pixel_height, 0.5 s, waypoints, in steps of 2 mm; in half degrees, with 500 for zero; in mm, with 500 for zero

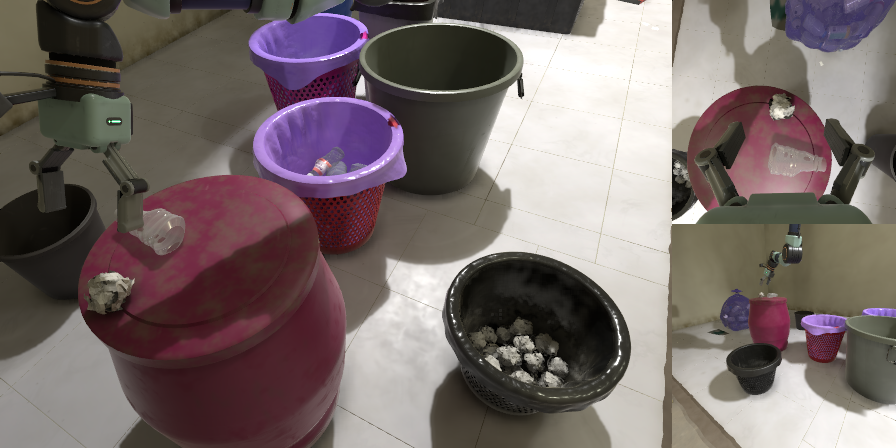R -286 306 319, -18 85 -49, -94 0 34, 96. Camera 849, -4 72 70, 100 6 0

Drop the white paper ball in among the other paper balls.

R105280234500500500481
